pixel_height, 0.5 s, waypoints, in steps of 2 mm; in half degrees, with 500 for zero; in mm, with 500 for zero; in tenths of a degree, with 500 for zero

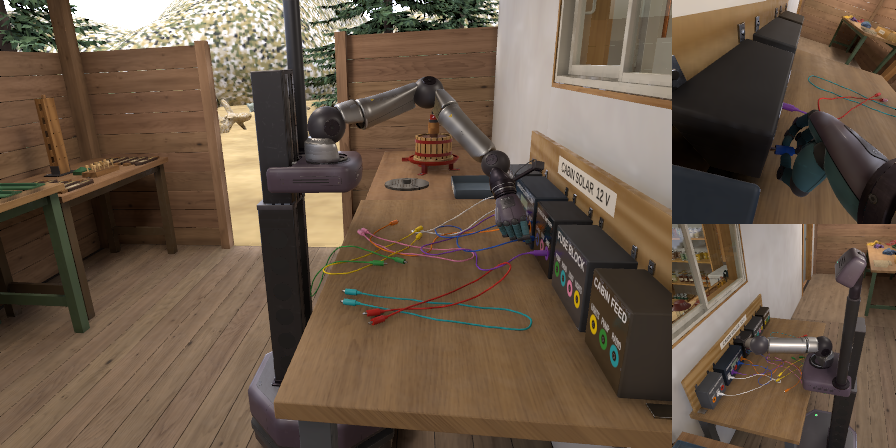R 483 464 1161, 36 93 -12, -31 0 -95, 1, tips 13 35 105, 20 57 107, 7 45 62, -10 43 55, -22 42 51. Base. Camera 1309, -2 32 95, 100 5 0

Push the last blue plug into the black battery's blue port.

R525242422500500500499t504511494i502487493m500500500r500500500l500500500 B500500500
